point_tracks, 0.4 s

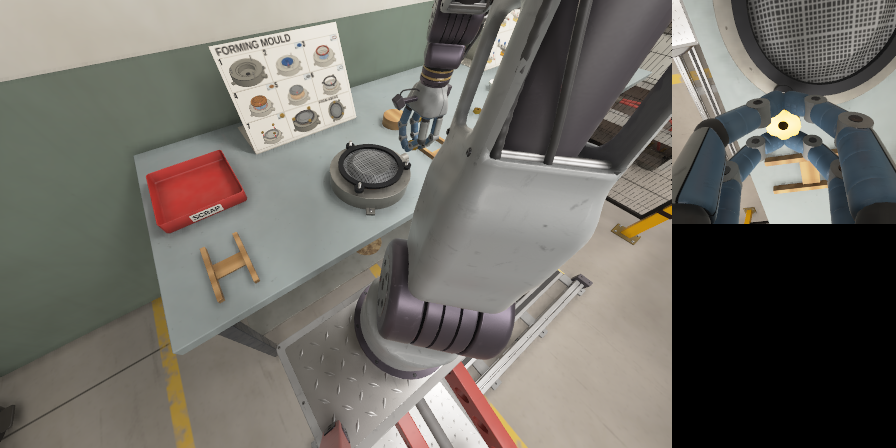R 202 -209 586, -1 58 82, -42 -75 52, 0, tips 19 -5 145, 18 6 145, -18 6 145, -18 -6 145. Base. Camera 490, 0 -57 -82
0: (427.9, 95.2, 0.488)
1: (414.3, 145.1, 0.581)
2: (409.8, 140.9, 0.591)
3: (0.019, -0.005, 0.145)
4: (0.018, 0.006, 0.145)
5: (-0.018, 0.006, 0.145)
6: (-0.018, -0.006, 0.145)
base: (0.000, 0.000, 0.000)

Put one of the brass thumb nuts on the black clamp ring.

0: (422.9, 110.7, 0.516)
1: (411.1, 155.7, 0.609)
2: (406.0, 151.8, 0.619)
3: (0.018, 0.003, 0.141)
4: (0.018, -0.007, 0.138)
5: (-0.018, -0.008, 0.138)
6: (-0.018, 0.007, 0.139)
